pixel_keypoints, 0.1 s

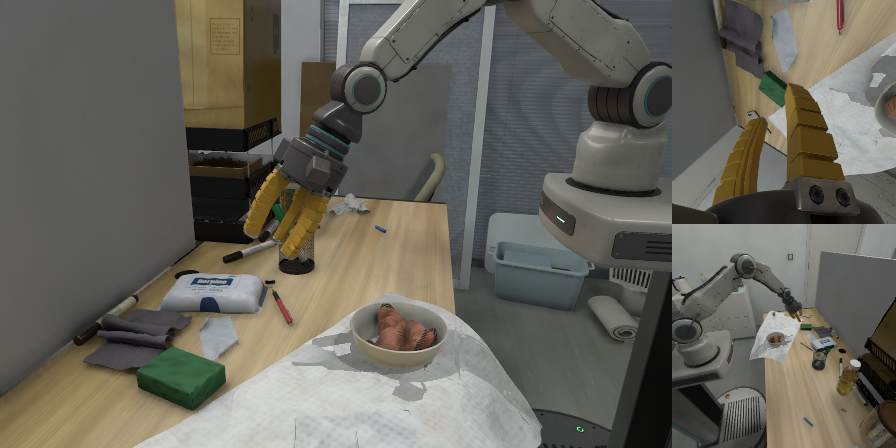R -91 25 670, -49 86 12, 81 40 43, 47. Camera 425, 2 -95 -32

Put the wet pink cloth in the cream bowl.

done
